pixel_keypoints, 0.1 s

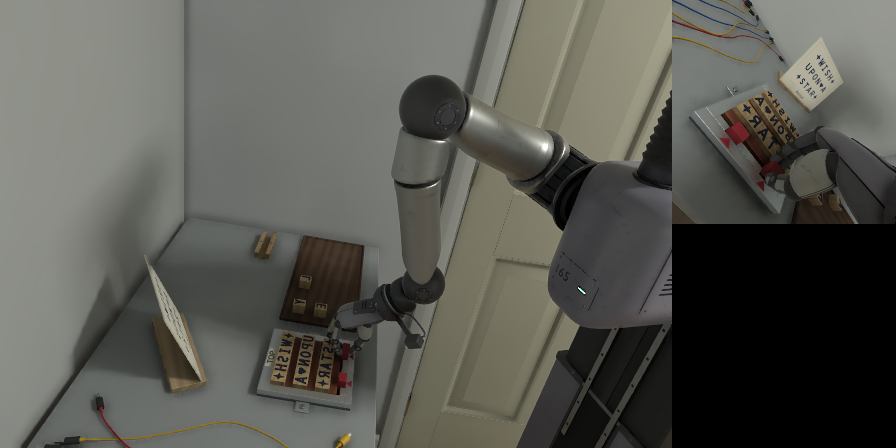R 17 225 965, -18 80 57, -98 -21 -1, 9, tips 13 27 104, 20 49 106, 6 49 105, -9 36 47. Base. Camera 1495, 14 -87 -48

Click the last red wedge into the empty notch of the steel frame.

R522608516513686505503682506t501510497i499495498m500495498r500500500 B500500500
